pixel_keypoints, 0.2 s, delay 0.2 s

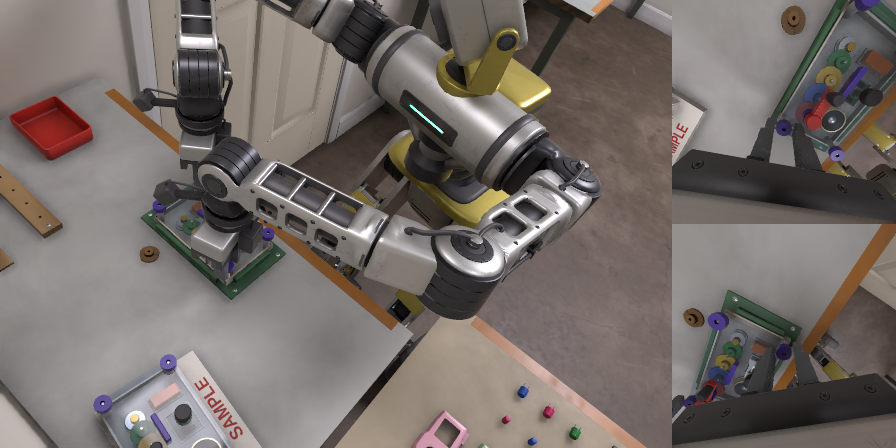R -224 -81 880, -18 59 79, -3 -80 60, 26. L -163 59 788, -18 59 78, 40 -69 61, 25. Base. Camera 737, 18 -59 -78

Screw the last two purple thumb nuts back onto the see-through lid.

R364347500376437511356417490 L393485500385540495398575505 B500500500
